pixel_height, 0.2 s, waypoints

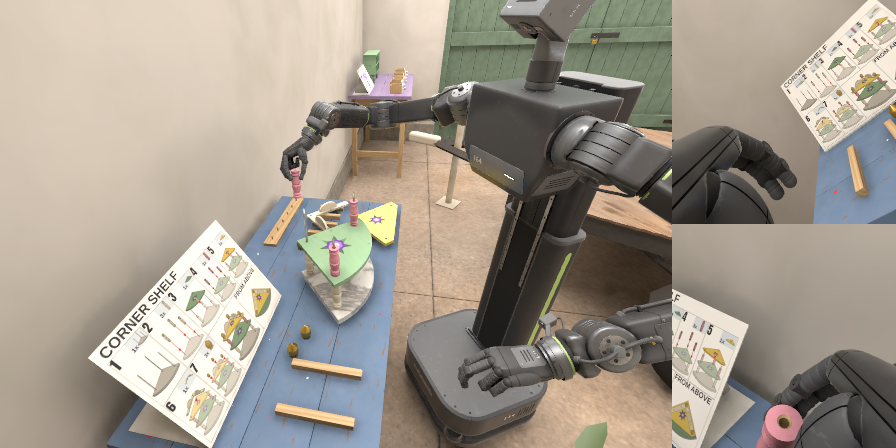R -136 410 874, 1 85 -53, -100 0 -3, 17, tips 13 22 105, 20 50 106, 6 54 106, -8 33 50, -18 33 45. L 219 552 322, -50 86 -3, 86 50 4, 36, tips 13 -15 104, 20 -63 105, 5 -63 105, -9 -34 56, -18 -33 50. Base. Camera 729, -2 55 83, 100 4 0

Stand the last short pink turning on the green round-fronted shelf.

R295175348499481499485t501510498i499495499m500495499r500500500l500500500 L475381177500500500501t500500500i500500500m500500500r500500500l500500500 B500500500
